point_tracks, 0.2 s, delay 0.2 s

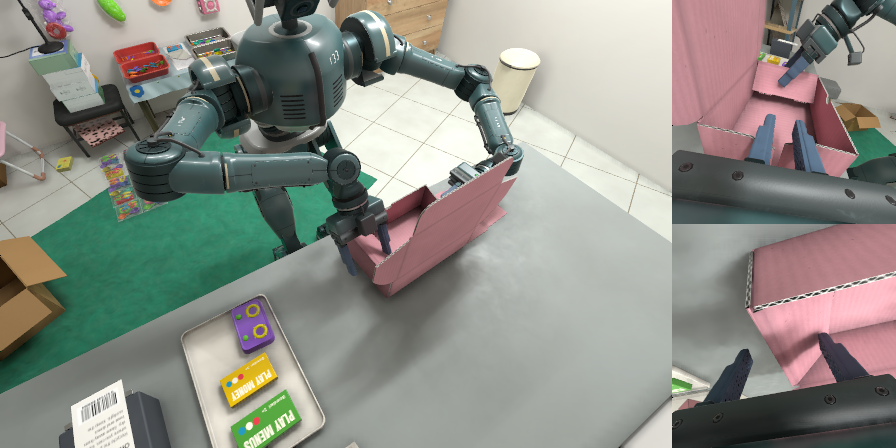R 70 72 698, 30 85 43, 83 -45 32, 80. L 245 -35 764, -80 57 -18, -57 -64 51, 22. Base. Camera 661, -2 -61 -79
0: (352.6, 207.5, 0.647)
1: (348.8, 269.4, 0.682)
2: (387.0, 246.2, 0.714)
10: (479.7, 179.0, 0.785)
11: (435.1, 202.0, 0.775)
12: (448.6, 213.4, 0.753)
base: (0.000, 0.000, 0.000)

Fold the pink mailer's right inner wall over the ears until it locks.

0: (349.1, 218.1, 0.663)
1: (345.3, 277.9, 0.699)
2: (382.6, 254.9, 0.732)
10: (478.5, 182.3, 0.794)
11: (433.6, 204.8, 0.786)
12: (447.4, 217.0, 0.764)
base: (0.000, 0.000, -0.001)
